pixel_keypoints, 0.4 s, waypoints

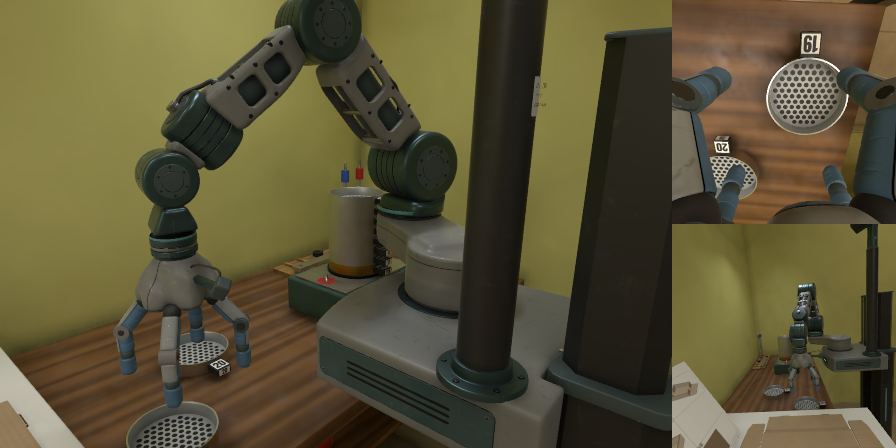R -211 193 668, 1 96 27, -100 4 -9, 138, tips 0 -78 157, 79 0 158, 0 79 157, -79 0 158. Base. Camera 478, 0 -97 -26

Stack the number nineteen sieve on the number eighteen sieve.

R326643475391756476278766475t500500500i500500500m500500500 B500500500
